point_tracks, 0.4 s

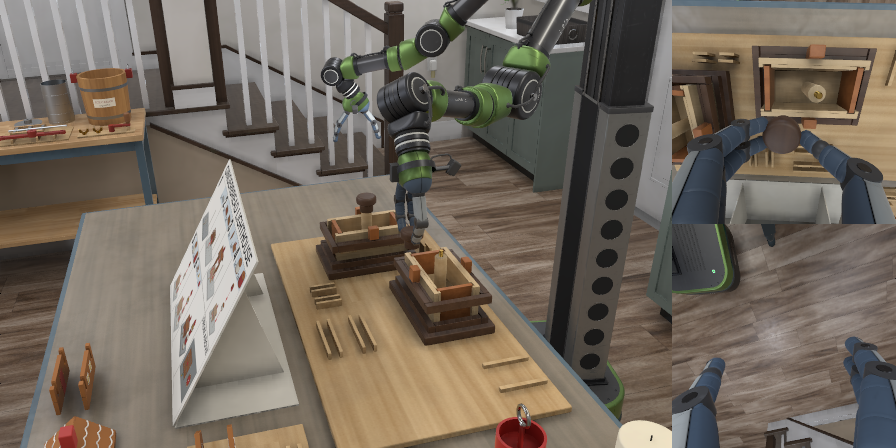R 71 -304 2234, 4 90 44, -100 5 -1, 126, tips 0 -75 146, 12 74 147, -12 74 147. L 138 12 1174, 3 89 46, 17 45 -88, 32, tips 0 24 144, 12 -25 146, -12 -25 146. Base. Camera 699, -4 -90 -44
0: (354.8, 100.5, 2.181)
1: (376.9, 133.7, 2.235)
2: (334.5, 135.7, 2.233)
3: (0.000, -0.075, 0.146)
4: (0.012, 0.074, 0.147)
5: (-0.012, 0.074, 0.147)
10: (413.2, 168.0, 1.119)
11: (415.3, 236.2, 1.151)
12: (407.4, 222.9, 1.197)
13: (0.000, 0.024, 0.144)
14: (0.012, -0.025, 0.146)
15: (-0.012, -0.025, 0.146)
base: (0.000, 0.000, 0.000)

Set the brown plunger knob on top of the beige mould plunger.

0: (354.8, 100.5, 2.181)
1: (376.9, 133.7, 2.235)
2: (334.4, 135.7, 2.233)
10: (433.0, 159.4, 1.097)
11: (437.8, 225.9, 1.140)
12: (420.6, 219.7, 1.162)
13: (0.000, 0.015, 0.141)
14: (0.012, -0.015, 0.143)
15: (-0.012, -0.016, 0.144)
